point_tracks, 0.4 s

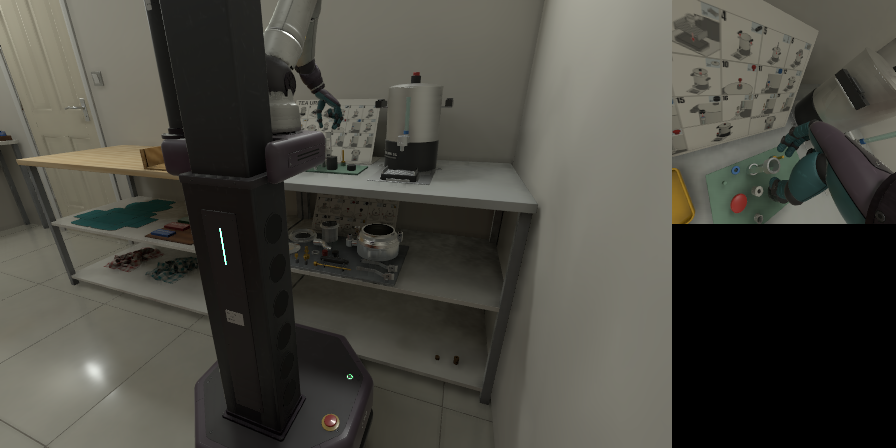R -33 -398 1261, -10 94 33, 94 -2 33, 38, tips 15 20 124, 24 73 125, 6 74 125, -10 40 66, -22 39 60. Base. Camera 1044, -2 -93 -37
0: (329.6, 92.2, 1.221)
1: (320.0, 123.7, 1.251)
2: (333.7, 124.9, 1.271)
3: (0.015, 0.020, 0.124)
4: (0.024, 0.073, 0.125)
5: (0.006, 0.074, 0.125)
6: (-0.010, 0.040, 0.066)
7: (-0.022, 0.039, 0.060)
base: (0.000, 0.000, 0.000)

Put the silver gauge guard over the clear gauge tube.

0: (329.8, 95.9, 1.226)
1: (320.2, 127.1, 1.256)
2: (333.9, 128.3, 1.276)
7: (-0.021, 0.039, 0.059)
